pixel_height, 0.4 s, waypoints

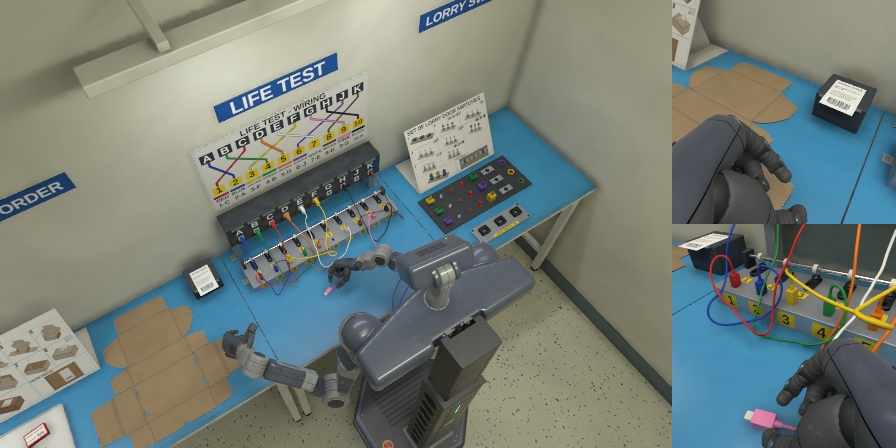R -87 1803 893, -43 77 -48, -75 0 67, 12, tips 15 28 124, 15 66 125, 7 43 74, -10 40 66, -21 39 60. L -404 1679 646, 10 77 63, 99 0 -16, 12, tips 15 -28 125, 15 -66 125, 7 -43 74, -10 -40 66, -22 -40 59. Base. Camera 1855, -4 84 54, 100 5 0

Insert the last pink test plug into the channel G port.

R328287025500501500499t499501500i500500500m500500500r500500500l500500500 L240332176500500500501t500500500i500500500m500500500r500500500l500500500 B500500500
